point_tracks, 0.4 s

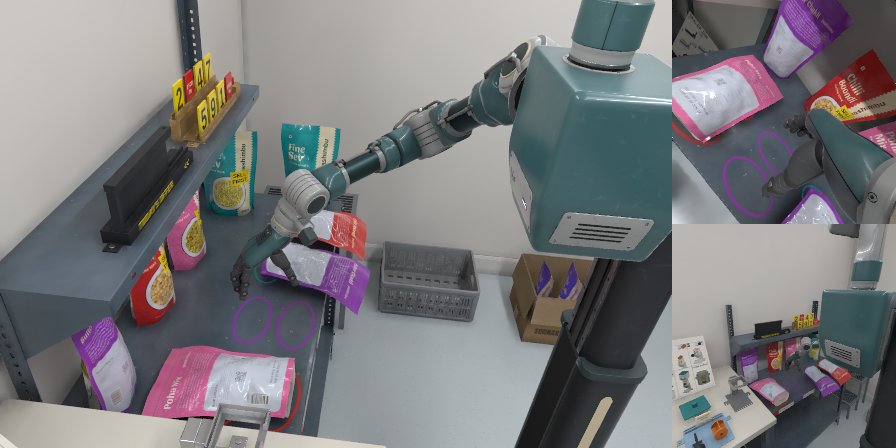R -139 129 1085, 8 81 59, -97 21 -15, 94, tips 15 -7 124, 21 102 126, 3 101 125, -13 101 122, -28 100 105. Base. Camera 850, 5 -83 -55
0: (257.5, 239.9, 1.015)
1: (294.4, 279.6, 1.094)
2: (239.9, 292.2, 1.077)
3: (0.015, -0.007, 0.124)
4: (0.021, 0.102, 0.126)
5: (0.003, 0.101, 0.125)
6: (-0.013, 0.101, 0.122)
7: (-0.028, 0.100, 0.105)
base: (0.000, 0.000, 0.000)

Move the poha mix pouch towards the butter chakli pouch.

0: (245.3, 262.4, 0.941)
1: (277.4, 290.1, 1.048)
2: (232.8, 324.8, 0.988)
3: (0.015, -0.008, 0.125)
4: (0.021, 0.101, 0.126)
5: (0.004, 0.101, 0.125)
6: (-0.012, 0.101, 0.122)
7: (-0.028, 0.101, 0.104)
